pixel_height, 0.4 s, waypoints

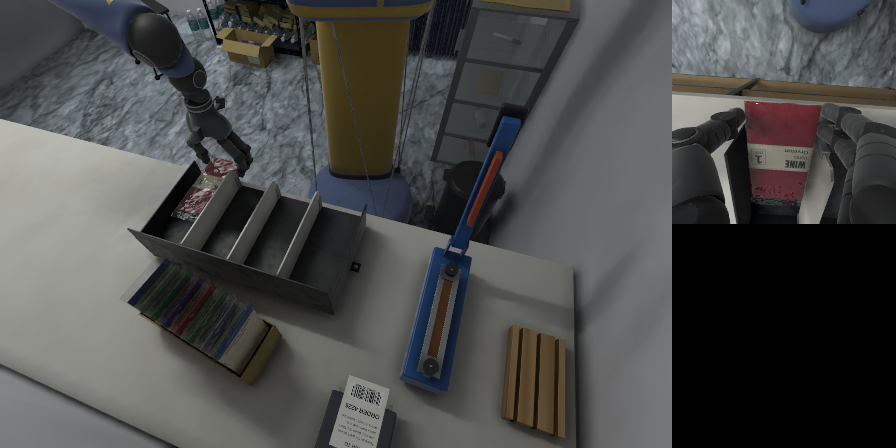R -339 687 648, -2 100 -2, 95 1 -32, 95, tips 0 -62 177, 15 56 178, -15 56 178. Base. Camera 756, -4 84 54, 100 5 0

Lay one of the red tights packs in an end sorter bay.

R225165056499500500485t500512500i500492500m500491500 B500500500
